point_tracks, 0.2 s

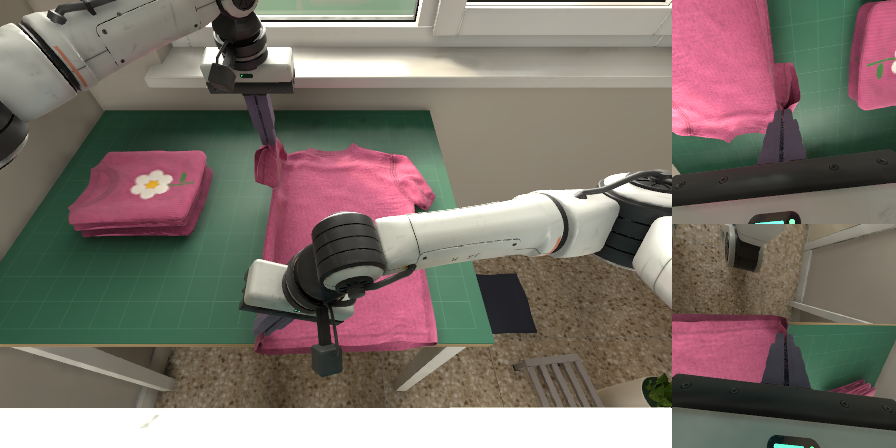R -111 157 481, -47 51 72, -88 -27 -39, 3. L -130 -168 598, 0 45 89, -100 0 0, 2. Base. Head 0 55. Camera 1295, 0 -57 -82
0: (291.8, 299.1, 0.395)
1: (269.7, 325.9, 0.485)
2: (255.5, 323.8, 0.477)
10: (252.6, 81.9, 0.491)
11: (261.5, 135.5, 0.598)
12: (273.2, 135.5, 0.598)
base: (0.000, 0.000, 0.000)
head: (-0.001, 0.962)

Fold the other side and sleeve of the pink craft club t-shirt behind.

0: (304.6, 300.0, 0.398)
1: (274.1, 325.5, 0.485)
2: (261.9, 323.4, 0.476)
10: (269.7, 83.2, 0.489)
11: (276.3, 135.9, 0.597)
12: (286.8, 135.9, 0.597)
